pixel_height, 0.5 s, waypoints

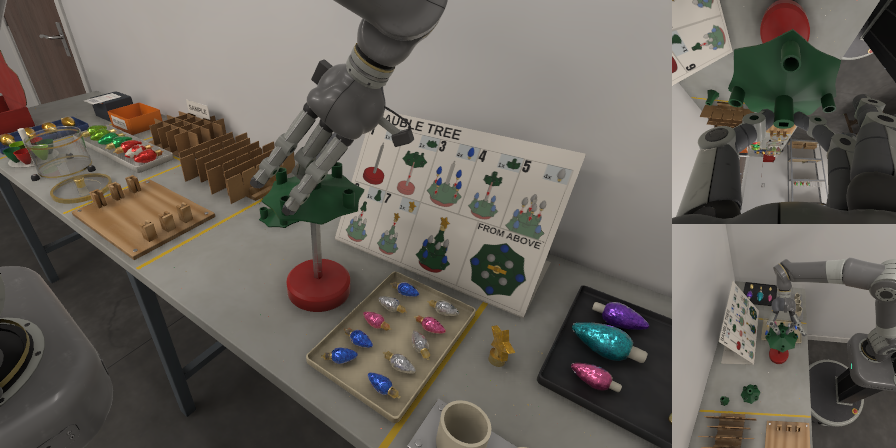R -40 300 613, -43 87 25, -52 -2 -85, 22, tips 0 -24 175, 30 98 175, 0 22 178, -30 102 174. Base. Camera 571, -1 56 83, 100 2 0

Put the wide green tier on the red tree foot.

R317227147500500500486t500511496i500500500m500484494r500505496 B500500500
